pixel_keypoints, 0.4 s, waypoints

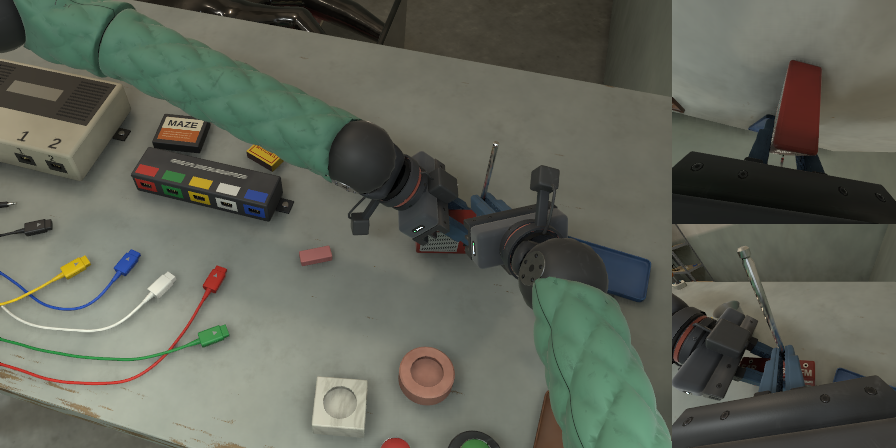R 194 -26 889, -20 -41 89, 97 -21 12, 5. L 185 5 932, 75 42 51, 4 -80 59, 28. Camera 803, -2 -59 -80

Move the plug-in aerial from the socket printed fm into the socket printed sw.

R683541517636483516650478515 L573450503632498495633516512
